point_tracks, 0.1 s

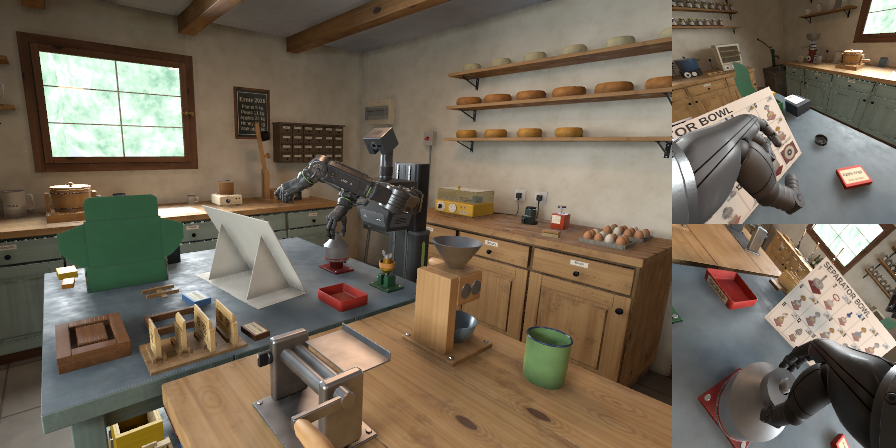R 6 44 1529, -3 98 21, -65 14 -74, 52, tips 13 6 105, 19 70 106, 5 71 105, -8 35 48, -18 35 43. L -181 -90 1466, -17 67 72, 97 -3 26, 25, tips 13 -13 90, 14 -66 91, 5 -37 62, -8 -34 55, -18 -33 50. Base. Camera 491, 2 -98 -20
0: (337.6, 204.2, 1.503)
1: (342.3, 232.7, 1.556)
2: (330.5, 235.6, 1.502)
3: (0.013, 0.006, 0.105)
4: (0.019, 0.070, 0.106)
5: (0.005, 0.071, 0.105)
6: (-0.008, 0.035, 0.048)
7: (-0.018, 0.035, 0.043)
10: (289.9, 175.4, 1.379)
11: (293.1, 199.3, 1.472)
12: (281.3, 199.5, 1.460)
13: (0.013, -0.013, 0.090)
14: (0.014, -0.066, 0.091)
15: (0.005, -0.037, 0.062)
16: (-0.008, -0.034, 0.055)
17: (-0.018, -0.033, 0.050)
base: (0.000, 0.000, 0.000)

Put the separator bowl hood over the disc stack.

0: (337.6, 204.3, 1.503)
1: (343.3, 232.5, 1.560)
2: (329.4, 235.9, 1.497)
3: (0.013, 0.000, 0.105)
4: (0.020, 0.077, 0.106)
5: (0.005, 0.078, 0.105)
6: (-0.008, 0.034, 0.051)
7: (-0.018, 0.033, 0.047)
15: (0.005, -0.037, 0.061)
17: (-0.018, -0.033, 0.049)
